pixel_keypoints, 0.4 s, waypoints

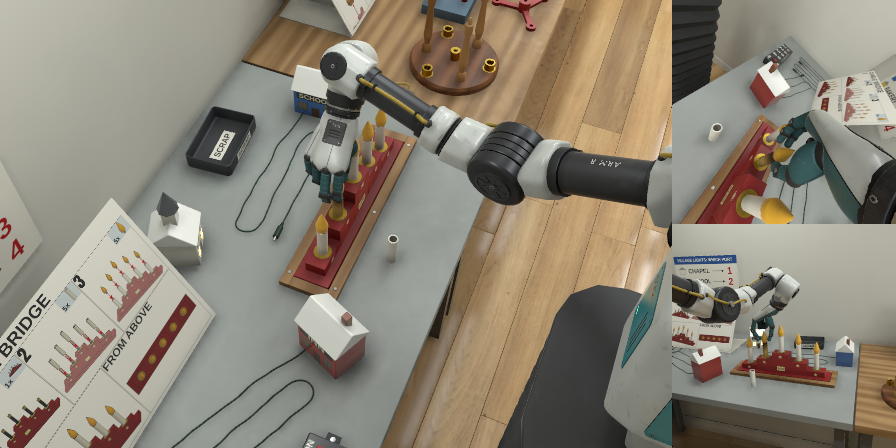R 5 -67 1382, 0 59 81, -35 76 -55, 29, tips 15 25 124, 24 69 125, 6 69 125, -10 40 66, -22 39 59. Base. Camera 1236, 0 -59 -81

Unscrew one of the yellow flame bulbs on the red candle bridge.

R501374500511429498492455502t500499500i500500500m500499500r500500500l500500500 B500500500
